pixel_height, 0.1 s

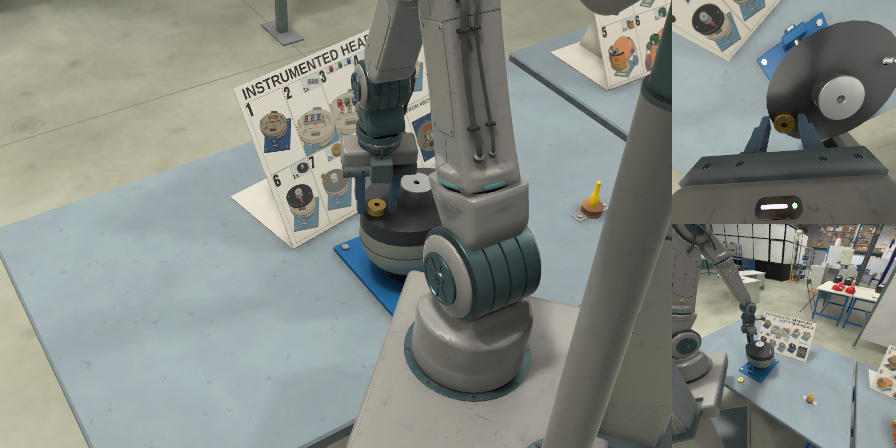R 68 896 1055, 0 100 1, 100 0 8, 39. Base. Camera 1079, 0 66 75, 100 -1 0

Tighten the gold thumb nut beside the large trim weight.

R376203183499444500500 B500500500
